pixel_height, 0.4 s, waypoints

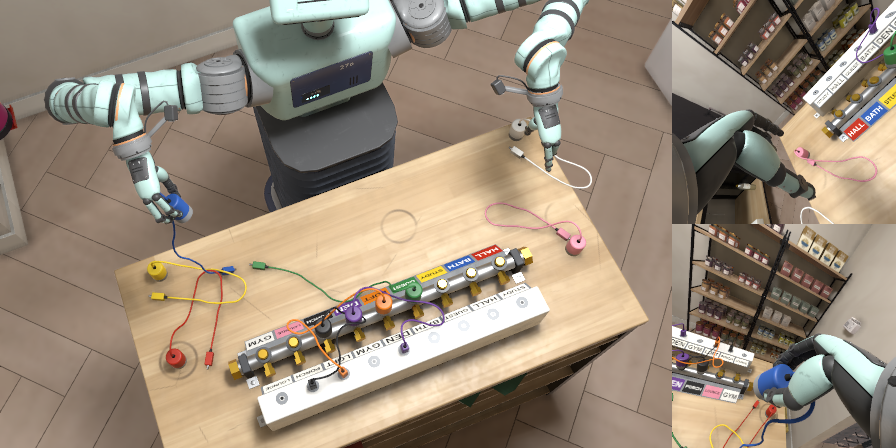R -336 1165 535, 35 93 -15, 2 -17 -98, 27, tips 13 16 104, 21 54 105, 5 57 105. L 347 1293 705, 0 100 0, -37 0 93, 52, tips 12 5 105, 13 -83 105, 6 -37 62. Base. Camera 1572, -4 92 39, 100 4 0

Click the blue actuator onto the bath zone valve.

R167205448496503498485t503529491i497485495m499486494 L538148279500500500501t500501499i500499500m500500500 B500500500
